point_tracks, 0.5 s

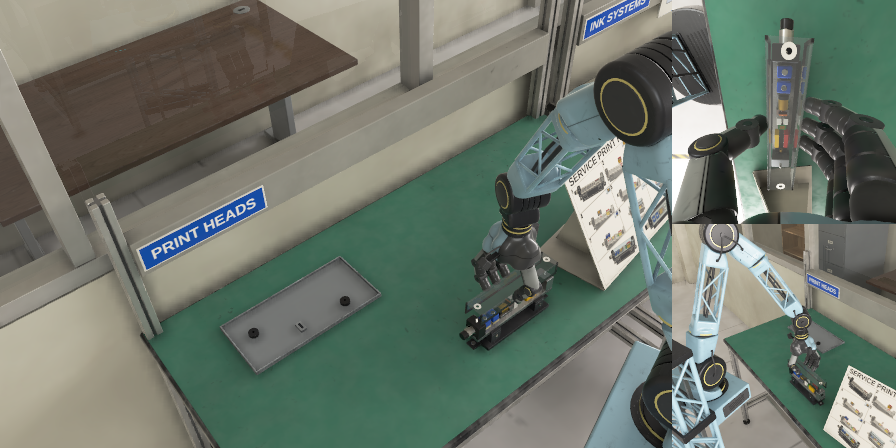R 374 134 1495, 7 72 69, -59 -53 61, 42, tips 0 -33 175, 30 32 178, 0 32 178, -30 32 178. Base. Camera 1279, -8 -73 -68
0: (512.3, 246.4, 1.412)
1: (516.9, 292.9, 1.477)
2: (495.9, 276.4, 1.514)
3: (0.000, -0.033, 0.175)
4: (0.030, 0.032, 0.178)
5: (0.000, 0.032, 0.178)
6: (-0.030, 0.032, 0.178)
base: (0.000, 0.000, 0.000)

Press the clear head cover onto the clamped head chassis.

0: (511.2, 255.4, 1.430)
1: (513.1, 298.9, 1.499)
2: (497.5, 286.3, 1.527)
3: (0.000, -0.015, 0.170)
4: (0.030, 0.022, 0.176)
5: (0.000, 0.023, 0.175)
6: (-0.030, 0.022, 0.176)
